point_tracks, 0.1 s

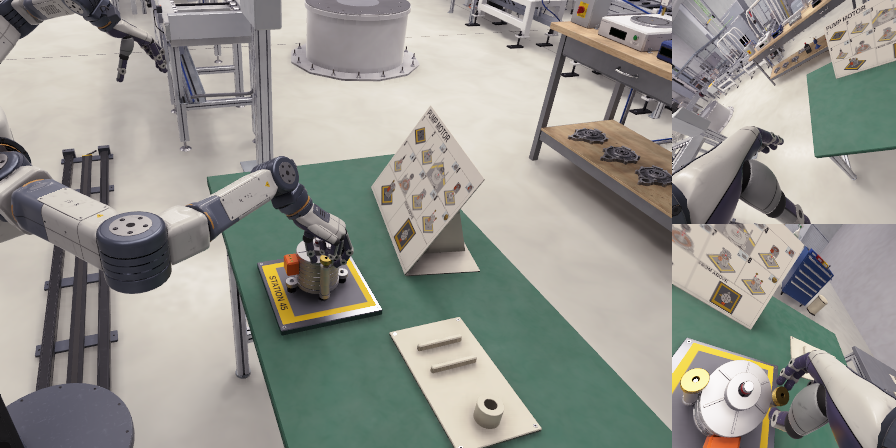R -22 72 1172, -5 83 55, 100 6 0, 32, tips 15 23 124, 24 70 125, 6 71 126, -10 41 64, -22 39 57. L -487 -381 1396, -4 83 56, -71 37 -60, 96, tips 15 12 123, 21 -106 124, 4 -106 125, -13 -107 122, -28 -104 102. Camera 1714, 4 -83 -56
0: (327.1, 209.2, 1.106)
1: (312.3, 256.6, 1.172)
2: (337.2, 258.1, 1.172)
3: (0.015, 0.023, 0.124)
4: (0.024, 0.070, 0.125)
5: (0.006, 0.071, 0.126)
6: (-0.010, 0.041, 0.064)
7: (-0.022, 0.039, 0.057)
10: (133.6, 22.3, 1.329)
11: (119.5, 76.3, 1.361)
12: (162.0, 66.8, 1.430)
13: (0.015, 0.012, 0.123)
14: (0.021, -0.106, 0.124)
15: (0.004, -0.106, 0.125)
16: (-0.013, -0.107, 0.122)
17: (-0.028, -0.104, 0.102)

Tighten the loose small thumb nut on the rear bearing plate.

0: (327.0, 209.7, 1.104)
1: (313.3, 260.2, 1.163)
2: (336.5, 254.9, 1.181)
6: (-0.010, 0.041, 0.066)
7: (-0.021, 0.039, 0.058)
10: (133.6, 22.2, 1.329)
11: (119.5, 76.2, 1.361)
12: (162.0, 66.8, 1.430)
